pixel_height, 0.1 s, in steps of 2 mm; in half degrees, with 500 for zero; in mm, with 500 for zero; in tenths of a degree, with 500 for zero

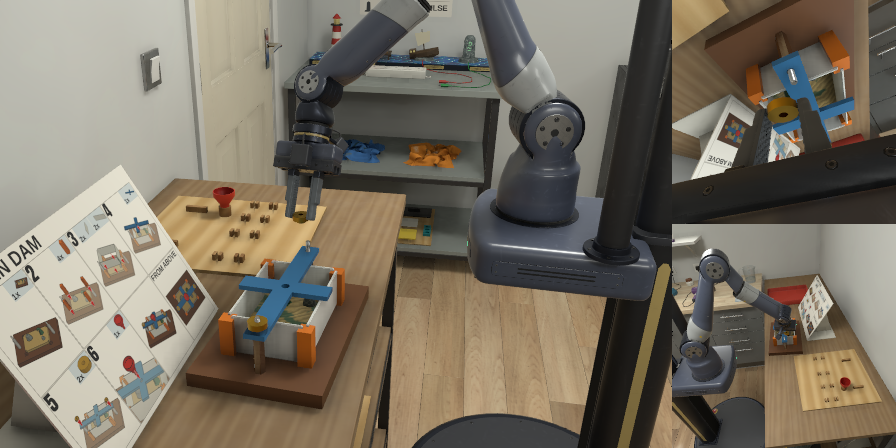R -59 486 1101, -14 88 -46, 94 -4 -35, 29. Base. Camera 1492, 0 42 91, 100 -1 0

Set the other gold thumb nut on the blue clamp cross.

R307223496498489505471 B500500500
